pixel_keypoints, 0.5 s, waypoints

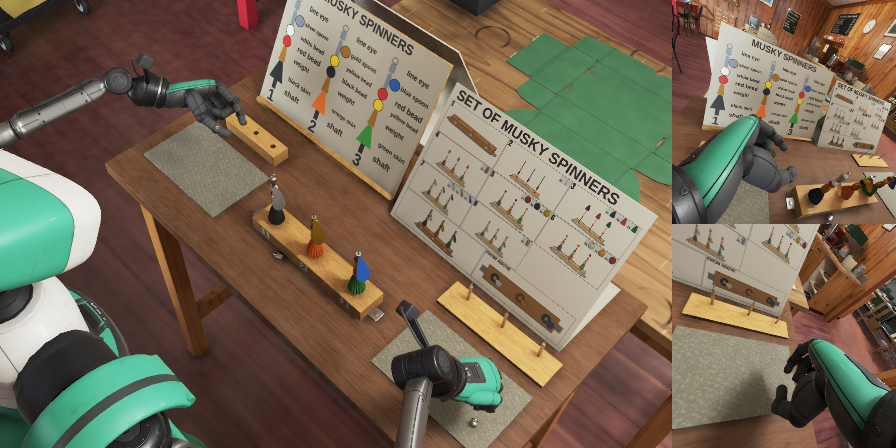R 208 273 1189, -2 58 82, 96 -22 18, 9, tips 18 30 106, 18 64 107, 7 44 74, -10 40 66, -22 39 60. L -195 -187 1398, 68 73 8, -62 62 -47, 14, tips 15 -27 124, 15 -68 126, 6 -43 74, -10 -40 66, -21 -39 60. Base. Camera 1181, 1 -60 -80

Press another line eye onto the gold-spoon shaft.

R653740508633789506647784505i500499500m500500500r500500500l501500500 L353281500392358501402345499t500500500i500501500m500500500r500500500l500500500 B500500500
